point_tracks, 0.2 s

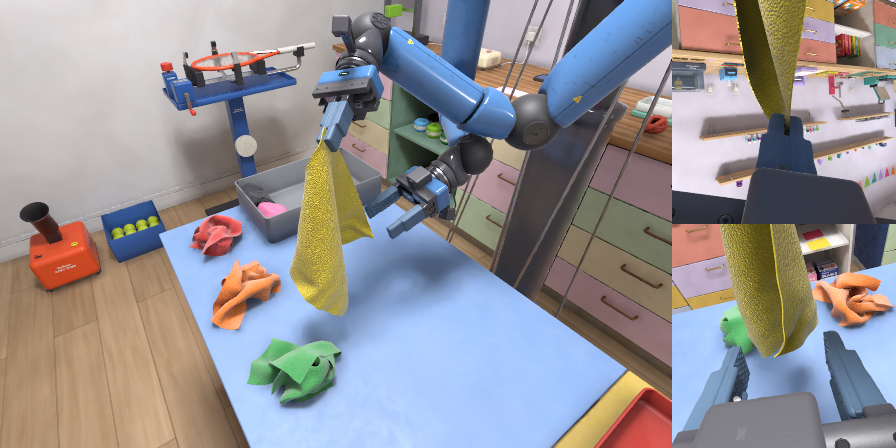R 88 -8 692, -81 57 -13, -49 -52 70, 62. L -10 -122 535, -31 87 -39, 86 7 -51, 2. Base. Camera 607, -3 -79 -62
0: (431.1, 183.2, 0.708)
1: (395.0, 230.4, 0.663)
2: (369.8, 207.9, 0.720)
10: (351.7, 79.9, 0.581)
11: (334.3, 138.8, 0.529)
12: (321.6, 139.4, 0.540)
base: (0.000, 0.000, 0.000)

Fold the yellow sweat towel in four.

0: (431.0, 183.1, 0.708)
1: (395.0, 230.4, 0.663)
2: (369.8, 207.9, 0.720)
10: (351.6, 79.8, 0.581)
11: (333.9, 138.7, 0.530)
12: (322.1, 139.3, 0.540)
